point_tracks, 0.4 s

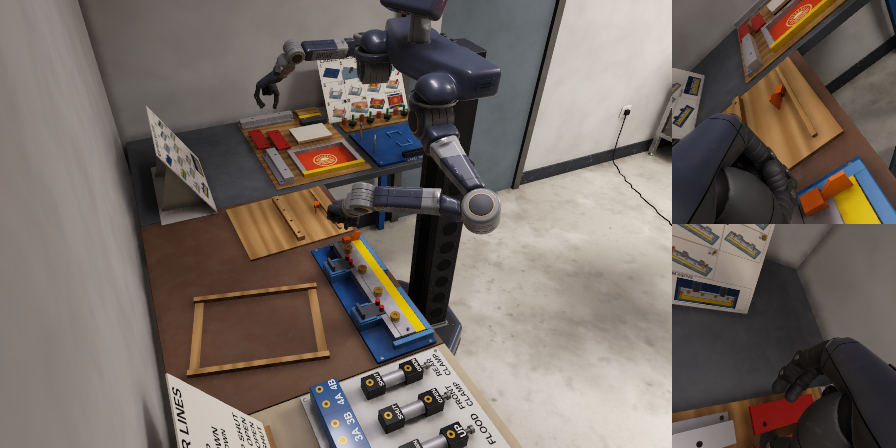R -261 -460 1896, 1 80 60, -96 -16 23, 35, tips 15 22 124, 24 72 125, 6 72 125, -10 40 66, -22 39 59. L 32 10 1509, -3 74 67, 40 63 -67, 0, tips 26 -48 82, 17 -52 126, 6 -44 77, -10 -41 70, -23 -38 67. Base. Camera 1014, -1 -80 -60
0: (264.3, 73.3, 1.824)
1: (273.9, 104.6, 1.889)
2: (260.7, 103.1, 1.902)
3: (0.015, 0.022, 0.124)
4: (0.024, 0.072, 0.125)
5: (0.006, 0.072, 0.125)
6: (-0.010, 0.040, 0.066)
7: (-0.022, 0.039, 0.059)
10: (347.5, 195.8, 1.428)
11: (346.9, 228.2, 1.502)
12: (344.2, 224.1, 1.516)
13: (0.026, -0.048, 0.082)
14: (0.017, -0.052, 0.126)
15: (0.006, -0.044, 0.077)
16: (-0.010, -0.041, 0.070)
17: (-0.023, -0.038, 0.067)
base: (0.000, 0.000, 0.000)

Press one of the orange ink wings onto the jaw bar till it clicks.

3: (0.014, 0.021, 0.124)
6: (-0.010, 0.041, 0.065)
10: (347.1, 199.3, 1.434)
11: (346.5, 231.4, 1.508)
12: (343.9, 227.2, 1.522)
13: (0.022, -0.044, 0.081)
14: (0.017, -0.048, 0.125)
15: (0.007, -0.044, 0.075)
16: (-0.010, -0.040, 0.066)
17: (-0.022, -0.039, 0.060)
